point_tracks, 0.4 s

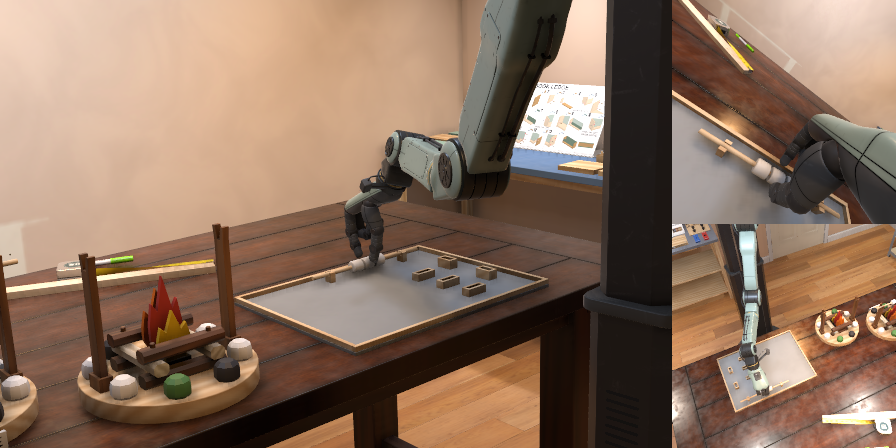R 63 59 1965, 5 97 25, -58 -18 80, 17, tips 19 31 148, 20 81 150, 7 53 90, -14 49 79. Base. Camera 1504, -5 -97 -25
0: (362.7, 195.5, 1.935)
1: (370.3, 252.5, 1.950)
2: (359.7, 249.0, 1.979)
3: (0.019, 0.031, 0.148)
4: (0.020, 0.081, 0.150)
5: (0.007, 0.053, 0.090)
6: (-0.014, 0.049, 0.079)
base: (0.000, 0.000, 0.000)

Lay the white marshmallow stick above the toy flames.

0: (362.5, 202.7, 1.939)
1: (370.5, 259.5, 1.954)
2: (359.9, 256.0, 1.984)
3: (0.020, 0.031, 0.148)
6: (-0.014, 0.048, 0.078)
